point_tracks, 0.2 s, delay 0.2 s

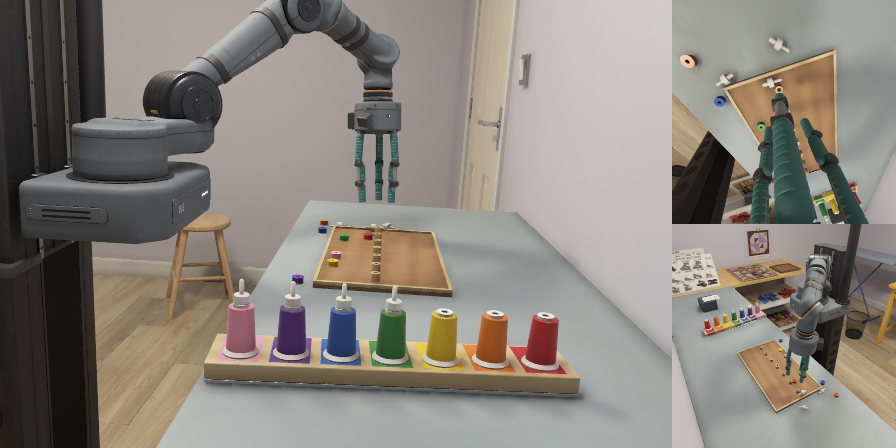R 90 -62 1373, 0 99 12, 93 -5 36, 56. Base. Camera 335, 5 -97 -22
0: (376.7, 138.8, 1.358)
1: (360.4, 195.0, 1.359)
2: (392.0, 194.0, 1.387)
base: (0.000, 0.000, 0.000)

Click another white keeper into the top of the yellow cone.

0: (378.0, 155.4, 1.406)
1: (360.2, 208.9, 1.418)
2: (389.7, 207.3, 1.449)
